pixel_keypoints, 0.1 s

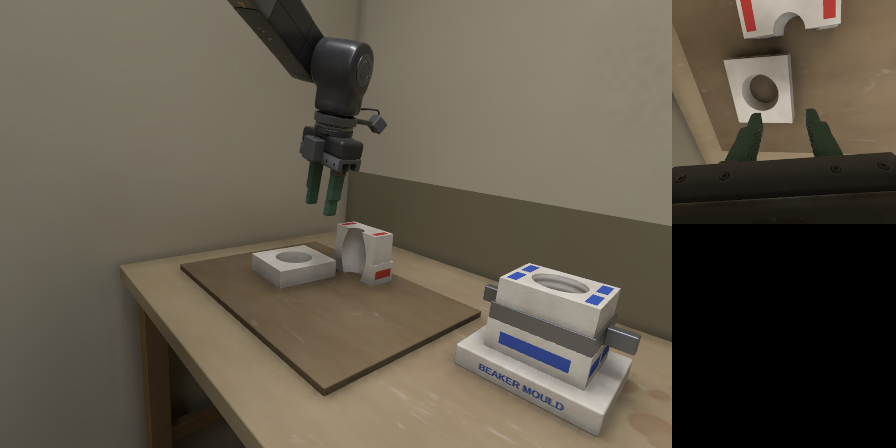R -26 -37 664, -18 91 37, 59 40 -70, 46. Base. Camera 289, 7 -97 -24

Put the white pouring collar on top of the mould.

R484401536463486533483508536 B500500500
